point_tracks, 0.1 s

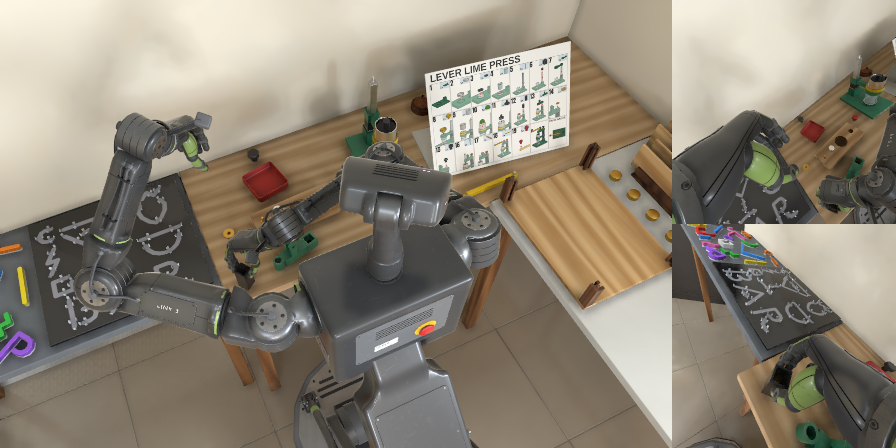R -229 112 1426, -11 73 68, -87 -40 29, 25, tips 15 25 124, 24 65 126, 7 65 125, -10 40 63, -21 40 57. L -272 -138 1183, 28 50 82, 15 82 -55, 35, tips 16 -21 125, 21 -72 125, 5 -72 125, -13 -72 122, -27 -75 109. Base. Camera 1309, -3 -56 -83
0: (241.7, 233.8, 1.345)
1: (249.3, 272.7, 1.420)
2: (234.3, 264.9, 1.433)
3: (0.015, 0.025, 0.124)
4: (0.024, 0.065, 0.126)
5: (0.007, 0.065, 0.125)
6: (-0.010, 0.040, 0.063)
7: (-0.021, 0.040, 0.057)
10: (171.6, 117.1, 1.084)
11: (202.0, 165.6, 1.168)
12: (201.3, 145.0, 1.198)
13: (0.016, -0.021, 0.125)
14: (0.021, -0.072, 0.125)
15: (0.005, -0.072, 0.125)
16: (-0.013, -0.072, 0.122)
17: (-0.027, -0.075, 0.109)
base: (0.000, 0.000, 0.000)

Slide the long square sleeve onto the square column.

0: (240.7, 228.6, 1.329)
1: (245.8, 266.8, 1.405)
2: (235.8, 261.6, 1.414)
3: (0.017, 0.047, 0.118)
4: (0.022, 0.053, 0.123)
5: (0.006, 0.054, 0.121)
6: (-0.010, 0.040, 0.060)
7: (-0.020, 0.039, 0.056)
10: (171.6, 117.1, 1.084)
11: (202.0, 165.7, 1.168)
12: (201.3, 144.9, 1.198)
14: (0.021, -0.073, 0.125)
15: (0.004, -0.072, 0.125)
